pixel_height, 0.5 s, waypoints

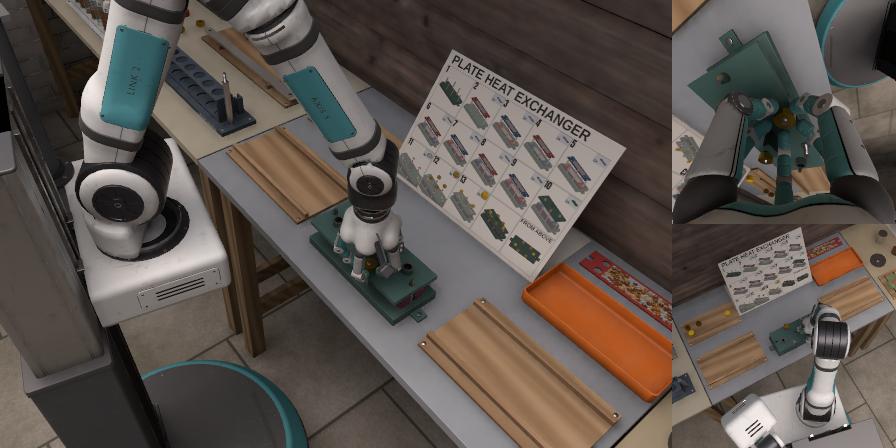R 76 799 695, 4 99 13, -74 -5 68, 33, tips 0 -25 146, 23 -7 147, 14 19 146, -14 20 146, -23 -8 147. Base. Camera 886, 1 71 70, 100 -2 0

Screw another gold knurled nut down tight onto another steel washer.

R369262082498463496476t500507500i494501499m496495500r504494500l508503499 B500500500
